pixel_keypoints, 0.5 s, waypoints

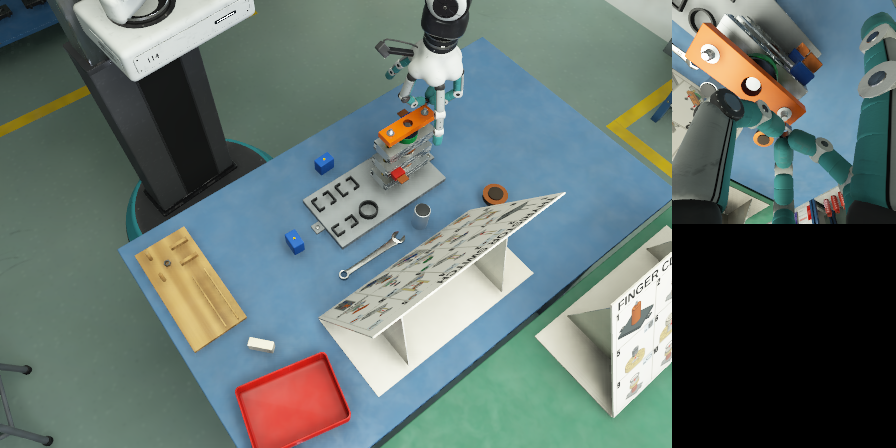R 180 -244 1052, -1 49 87, 90 -38 22, 8, tips 0 -13 132, 94 -31 143, 7 9 133, -7 10 133, -92 -30 144. Base. Camera 1025, 0 -49 -87

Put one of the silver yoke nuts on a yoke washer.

R598255513585325512593320511t500503497i500500500m498497498r502497497l499500500 B500500500
